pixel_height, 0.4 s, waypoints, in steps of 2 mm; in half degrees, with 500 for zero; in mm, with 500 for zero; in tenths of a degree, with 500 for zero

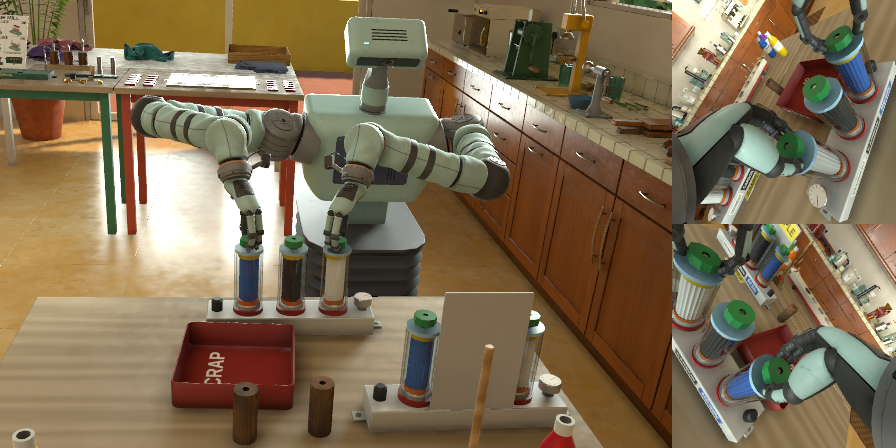R -132 528 1231, 0 100 0, 41 0 -91, 34, tips 13 15 104, 20 61 106, 5 61 106. L 38 529 1253, 0 100 0, 35 0 94, 31, tips 12 -18 105, 20 -62 105, 5 -62 106. Base. Camera 1518, 2 37 93, 100 -7 0

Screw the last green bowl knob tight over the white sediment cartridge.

R248239495500532499478t502522495i499489497m500491497 L337240495500534500481t502483496i499508498m500507498 B500500500
